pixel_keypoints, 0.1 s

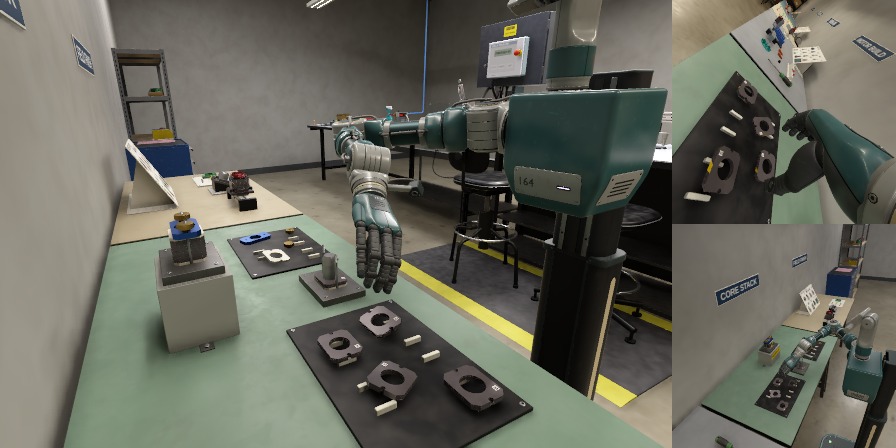R 61 88 622, -22 97 3, 28 9 -95, 80, tips 15 -1 124, 21 95 126, 4 95 125, -13 94 122, -28 96 107. Base. Camera 390, -3 -95 -31

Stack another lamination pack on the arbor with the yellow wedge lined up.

R566495459528594438570619449t500500500i500500500m500499500r500500500l500499500 B500500500
